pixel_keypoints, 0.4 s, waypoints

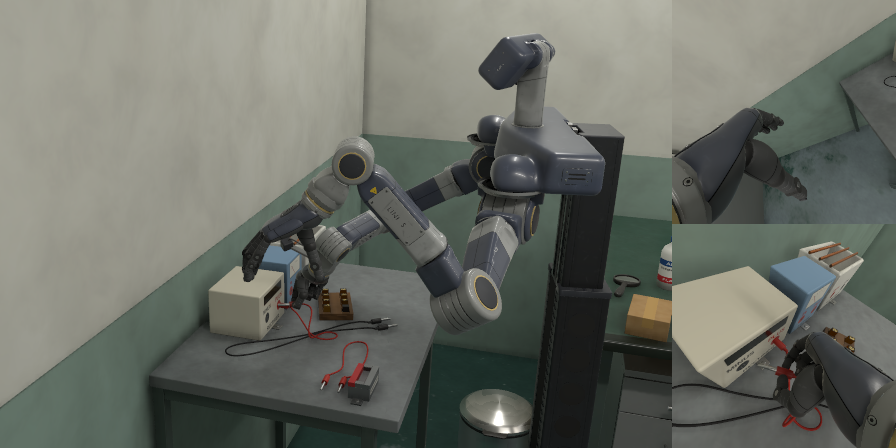R -106 213 1865, -35 92 15, -12 -20 97, 2, tips 18 34 106, 19 57 108, 6 45 63, -10 42 56, -22 42 51. L -87 84 1264, -2 95 33, 99 5 -10, 96, tips 15 12 123, 21 -106 124, 4 -106 125, -13 -107 122, -28 -104 102. Base. Camera 874, 2 -95 -32

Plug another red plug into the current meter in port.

R484540534467602538467600534t500503499i500496498m500500501r500501500l501500500 L449473500482575500416568500 B500500500
